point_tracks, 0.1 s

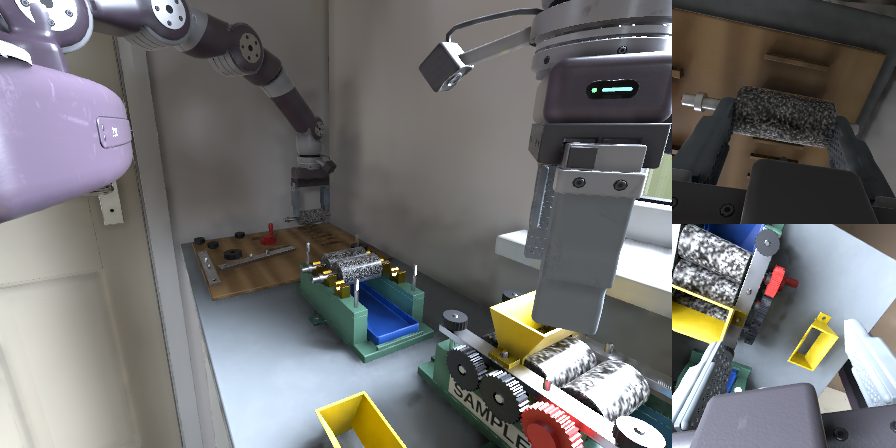R 146 30 223, 0 96 29, -44 26 -86, 94. L -72 -39 952, -1 96 28, 88 -13 46, 76. Base. Camera 304, 0 -96 -28
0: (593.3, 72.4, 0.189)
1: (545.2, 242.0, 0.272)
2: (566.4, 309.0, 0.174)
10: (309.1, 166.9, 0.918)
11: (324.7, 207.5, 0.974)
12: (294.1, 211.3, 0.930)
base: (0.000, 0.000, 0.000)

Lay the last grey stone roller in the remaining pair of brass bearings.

0: (594.5, 72.5, 0.188)
1: (545.7, 242.3, 0.272)
2: (567.1, 309.8, 0.174)
10: (312.2, 162.2, 0.872)
11: (326.5, 205.5, 0.925)
12: (298.1, 208.7, 0.886)
